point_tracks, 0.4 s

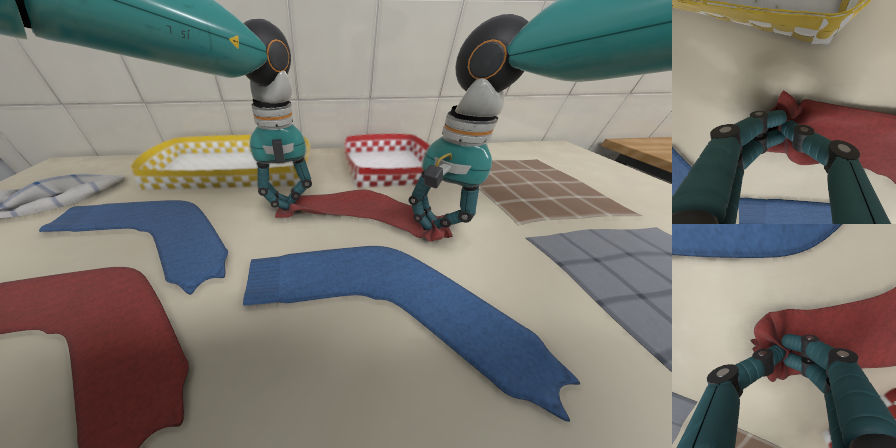R 174 -3 399, 0 77 64, -74 -42 52, 0, tips 0 -7 143, 12 6 144, -12 7 145. L -97 -47 452, 0 76 65, 98 -14 16, 0, tips 0 5 142, 12 -5 144, -12 -6 144. Base. Head 0 40. Camera 1050, 0 -77 -64
0: (456.3, 156.2, 0.322)
1: (438.8, 223.5, 0.394)
2: (427.9, 218.7, 0.404)
3: (0.000, -0.007, 0.143)
4: (0.012, 0.006, 0.144)
5: (-0.012, 0.007, 0.145)
10: (276.6, 139.6, 0.375)
11: (291.5, 198.9, 0.454)
12: (281.4, 200.1, 0.451)
13: (0.000, 0.005, 0.142)
14: (0.012, -0.005, 0.144)
15: (-0.012, -0.006, 0.144)
base: (0.000, 0.000, 0.000)
head: (-0.002, 0.697)

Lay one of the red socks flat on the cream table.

0: (458.5, 129.8, 0.305)
1: (440.3, 205.4, 0.376)
2: (428.8, 200.9, 0.386)
3: (0.000, 0.014, 0.130)
4: (0.012, -0.010, 0.136)
5: (-0.012, -0.010, 0.136)
10: (278.2, 116.4, 0.353)
11: (293.4, 183.0, 0.432)
12: (282.9, 184.1, 0.429)
13: (0.000, -0.014, 0.131)
14: (0.012, 0.011, 0.136)
15: (-0.012, 0.009, 0.137)
head: (-0.003, 0.697)
